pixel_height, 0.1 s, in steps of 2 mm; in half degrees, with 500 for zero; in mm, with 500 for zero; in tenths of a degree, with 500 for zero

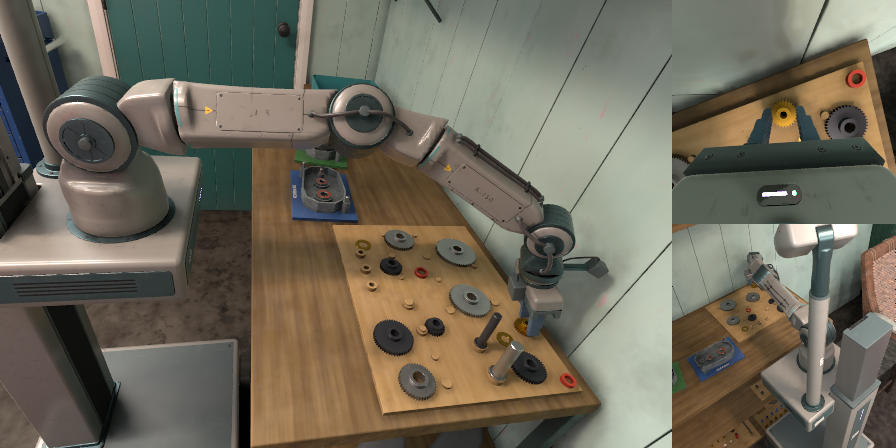R 462 526 467, 31 95 -2, -9 1 -100, 34. Base. Camera 1341, 9 59 80, 99 -15 0

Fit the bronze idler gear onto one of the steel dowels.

R528320408500500500466 B500500500
